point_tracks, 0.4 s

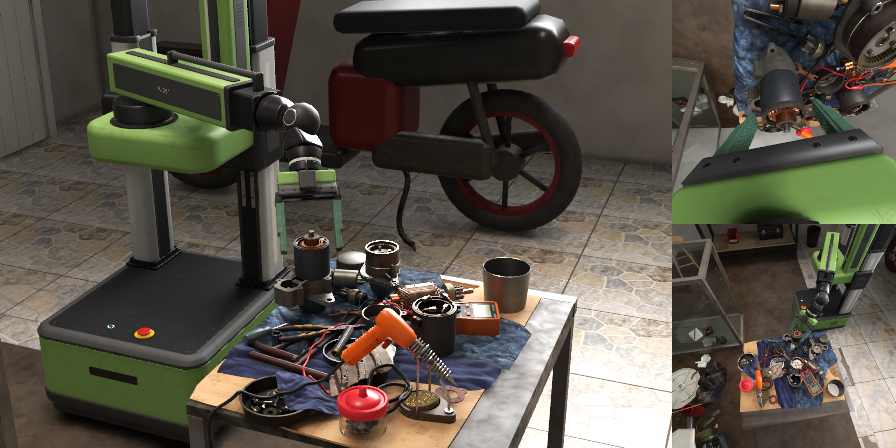R -47 41 1872, 8 95 -30, 99 -6 9, 92. Camera 1435, -2 -92 -38
0: (305.7, 185.1, 1.908)
1: (280.7, 246.3, 1.867)
2: (339.8, 242.8, 1.877)

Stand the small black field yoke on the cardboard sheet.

0: (305.9, 191.3, 1.914)
1: (281.0, 252.3, 1.872)
2: (340.0, 248.7, 1.882)
